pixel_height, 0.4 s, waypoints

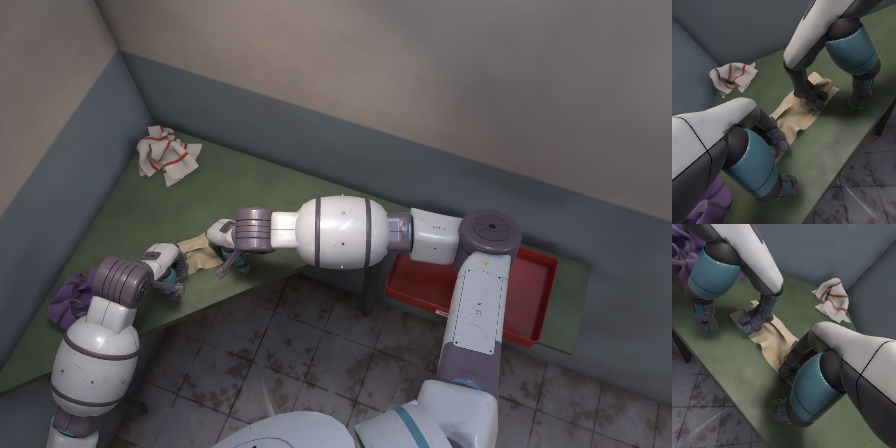R -240 1250 497, 7 99 -16, -70 16 69, 40, tips 21 28 153, 30 88 155, 6 88 155. L -367 1250 442, 7 99 -16, 1 -16 -99, 39, tips 21 -28 154, 30 -88 155, 6 -88 155. Base. Camera 1286, 0 90 43, 100 0 0

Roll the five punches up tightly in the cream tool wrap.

R235262024500500500499t500500500i500500500m500500500 L178285024500500500501t500500500i500500500m500500500 B500500500
